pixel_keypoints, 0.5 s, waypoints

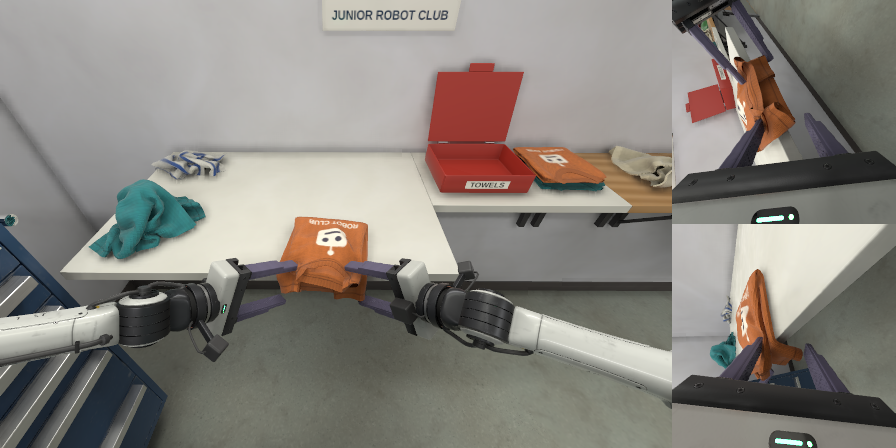R 49 126 608, -62 -1 79, 35 89 29, 76. L -107 124 606, 61 -2 80, -35 89 29, 75. Base. Head 0 40. Camera 1250, 0 -76 -64

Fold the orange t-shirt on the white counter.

R568607501514562503530616499 L397606501441613499455560502 B500500500 E500500
